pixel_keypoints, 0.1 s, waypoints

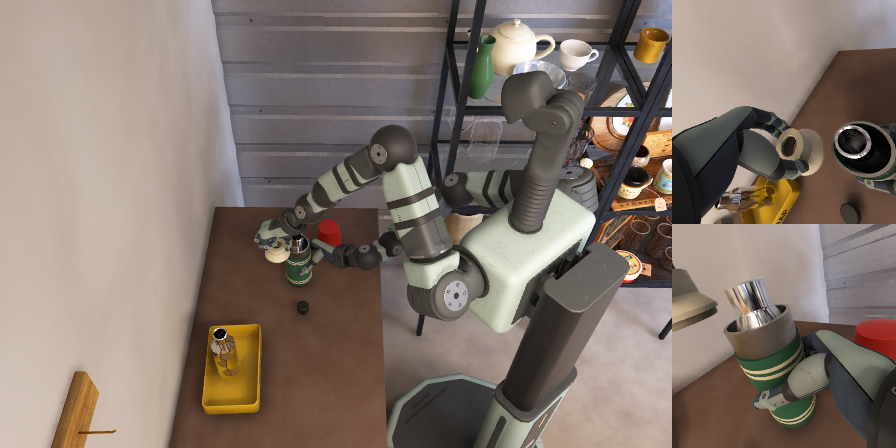R -107 101 1702, -86 50 10, -35 -71 61, 68, tips 13 -2 105, 18 82 107, 4 75 107, -10 76 103. L -151 55 1576, 0 65 76, 98 16 -14, 39, tips 13 -11 105, 20 -63 105, 5 -62 105, -8 -35 48. Base. Camera 1425, 0 -66 -76

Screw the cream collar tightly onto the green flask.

R498521501464569503456539498t500527501i500490502m500487498r500494500 L444462495456512497438510493t502476495i499512498m501513496r500500500 B500500500
